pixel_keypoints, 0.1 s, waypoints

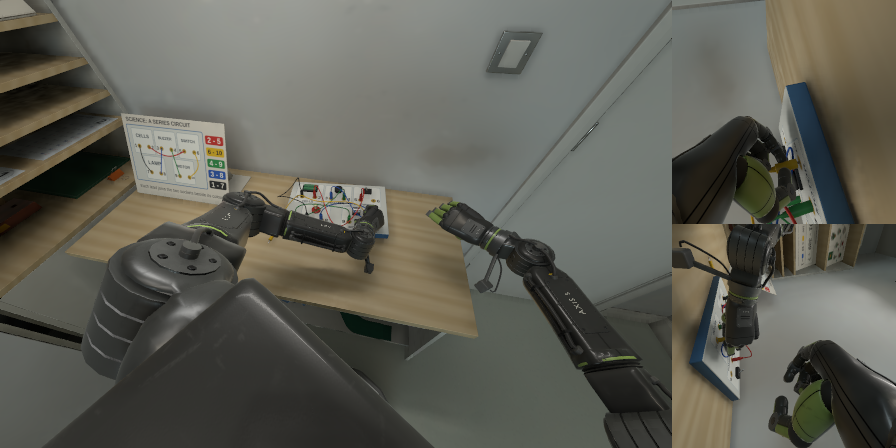R 284 -17 633, -13 -27 95, -85 -47 -25, 9, tips 18 30 106, 18 64 107, 6 43 74, -10 40 66, -21 39 60. L 94 -23 790, -34 -27 90, -91 35 -24, 0, tips 17 -36 106, 18 -56 108, 7 -45 63, -10 -43 56, -22 -41 51. Base. Head 40 50. Camera 641, 0 -64 -77

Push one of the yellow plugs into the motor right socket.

R627509502603494504594485501t500500500i500500500m500500500r500500500l500500500 L542507511522494510527491510t504482489i504518488m500500501r500500500l501500500 B500500500 E498500
